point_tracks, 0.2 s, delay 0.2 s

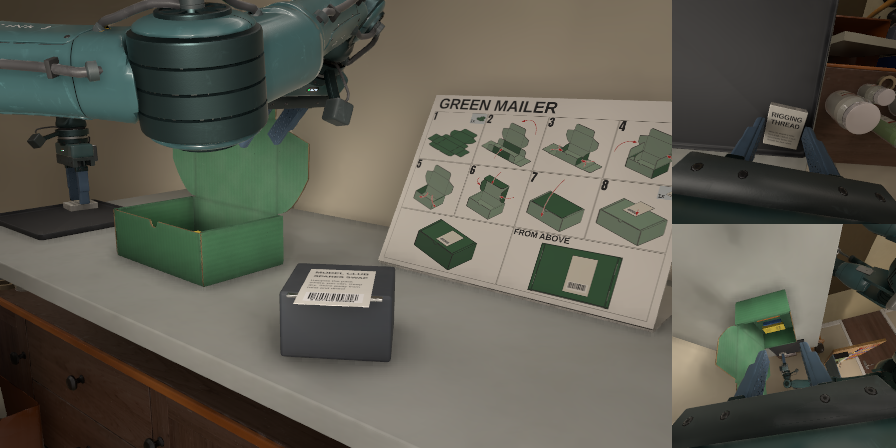R -95 -113 804, -52 57 64, -69 16 -71, 44. L -575 -61 1421, 1 97 23, -65 -17 74, 52. Base. Camera 1159, 0 -97 -23
0: (307.3, 64.8, 0.728)
1: (279.3, 132.1, 0.827)
2: (240.4, 135.0, 0.782)
10: (72.5, 142.1, 1.394)
11: (72.8, 193.7, 1.448)
12: (84.1, 198.0, 1.394)
base: (0.000, 0.000, 0.000)

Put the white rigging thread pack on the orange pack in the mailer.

0: (307.4, 64.8, 0.728)
1: (279.4, 132.1, 0.827)
2: (240.5, 135.1, 0.781)
10: (73.1, 147.6, 1.396)
11: (74.7, 199.3, 1.444)
12: (83.2, 202.8, 1.403)
